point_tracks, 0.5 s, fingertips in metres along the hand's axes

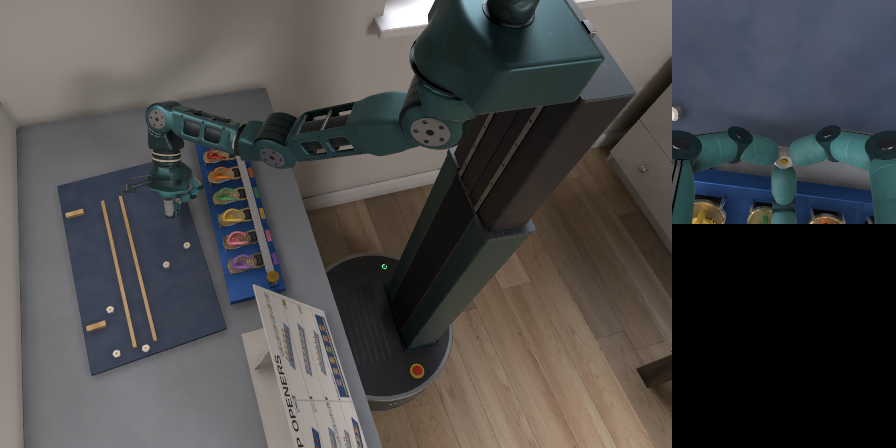R -383 -51 1246, -9 49 87, 5 -87 49, 11, tips 0 -14 135, 12 7 135, -12 7 135. Base. Camera 1135, 9 -49 -87
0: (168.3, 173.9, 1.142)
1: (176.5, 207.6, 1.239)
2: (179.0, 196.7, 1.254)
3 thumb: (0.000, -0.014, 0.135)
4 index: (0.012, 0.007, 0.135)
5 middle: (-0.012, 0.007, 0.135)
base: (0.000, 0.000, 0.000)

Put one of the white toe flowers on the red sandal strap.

0: (167.8, 172.7, 1.138)
1: (176.6, 204.6, 1.238)
2: (178.2, 197.7, 1.247)
3 thumb: (0.000, -0.012, 0.135)
4 index: (0.009, 0.006, 0.134)
5 middle: (-0.009, 0.005, 0.133)
